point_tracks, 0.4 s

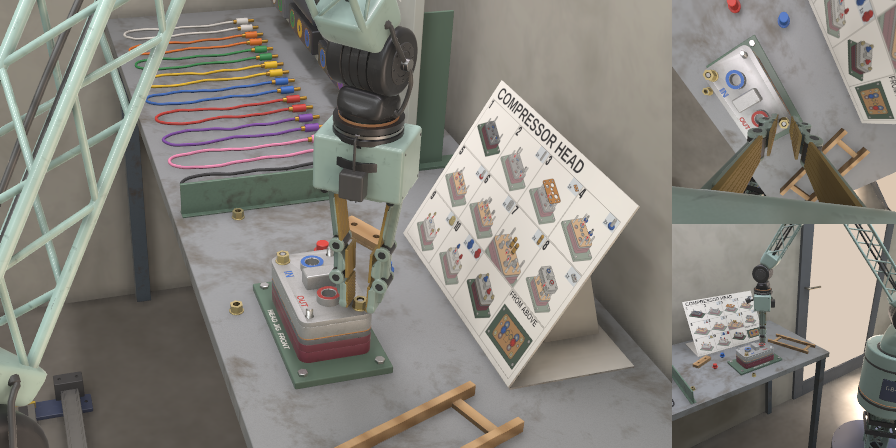R 34 89 1480, -3 86 51, 94 20 -29, 25. Base. Camera 930, 3 -86 -50
0: (363.5, 212.0, 1.419)
1: (344.3, 285.1, 1.486)
2: (375.7, 292.3, 1.473)
base: (0.000, 0.000, 0.000)

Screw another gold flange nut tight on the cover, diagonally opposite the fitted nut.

0: (363.8, 212.0, 1.419)
1: (344.3, 291.2, 1.473)
2: (375.7, 286.2, 1.486)
